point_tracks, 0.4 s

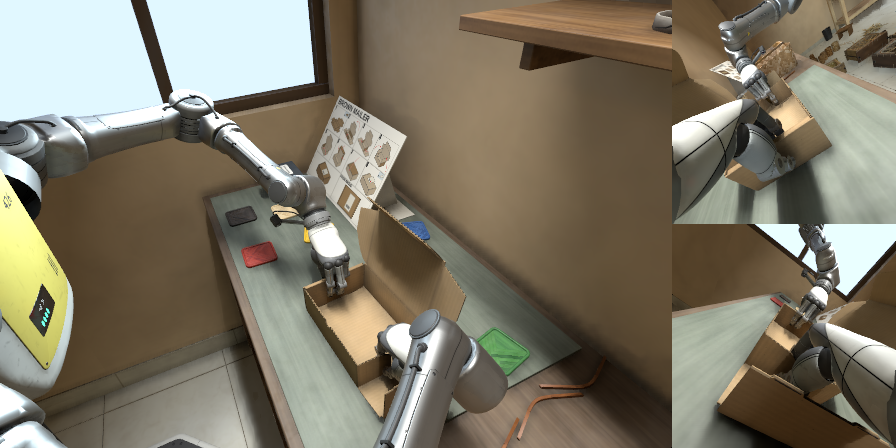R 97 273 740, -11 67 74, -46 -69 56, 0, tips 18 47 133, 19 63 137, 7 49 67, -11 47 60. L -10 149 902, 13 89 43, -45 -34 83, 5, tips 16 -36 134, 25 -58 134, 6 -58 133, -11 -47 59. Base. Camera 690, -6 -82 -58
0: (401.4, 338.6, 0.651)
1: (389.1, 371.8, 0.734)
2: (383.5, 362.3, 0.745)
3: (0.018, 0.047, 0.133)
4: (0.019, 0.063, 0.137)
5: (0.007, 0.049, 0.067)
6: (-0.011, 0.047, 0.060)
10: (323.4, 242.4, 0.850)
11: (328.2, 285.2, 0.912)
12: (333.1, 290.4, 0.891)
13: (0.016, -0.036, 0.134)
14: (0.025, -0.058, 0.134)
15: (0.006, -0.058, 0.133)
16: (-0.011, -0.047, 0.059)
base: (0.000, 0.000, 0.000)

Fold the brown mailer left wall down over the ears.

0: (401.7, 336.1, 0.647)
1: (389.3, 369.9, 0.730)
2: (383.6, 360.4, 0.741)
3: (0.017, 0.042, 0.133)
4: (0.019, 0.068, 0.136)
5: (0.007, 0.048, 0.068)
6: (-0.011, 0.046, 0.060)
10: (325.2, 244.2, 0.855)
11: (328.8, 287.7, 0.913)
12: (332.8, 291.8, 0.897)
13: (0.018, -0.055, 0.128)
14: (0.024, -0.051, 0.132)
15: (0.006, -0.053, 0.131)
16: (-0.011, -0.047, 0.060)
